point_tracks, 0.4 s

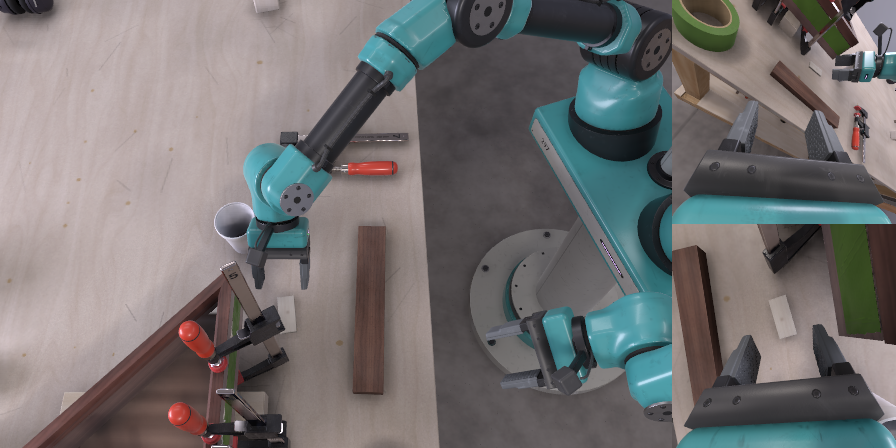R -91 91 1035, 3 90 44, -100 0 7, 66. L 239 188 870, -84 27 47, -29 -96 5, 59. Camera 1923, -6 -46 -89
0: (276.2, 212.6, 0.982)
1: (306.5, 276.9, 1.032)
2: (256.3, 276.6, 1.038)
10: (591.2, 339.8, 0.813)
11: (495.3, 328.4, 0.872)
12: (512.0, 382.5, 0.868)

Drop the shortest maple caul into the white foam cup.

0: (276.3, 218.5, 0.987)
1: (301.0, 282.2, 1.038)
2: (261.5, 281.9, 1.043)
10: (591.2, 339.7, 0.813)
11: (495.3, 328.4, 0.872)
12: (512.0, 382.4, 0.868)
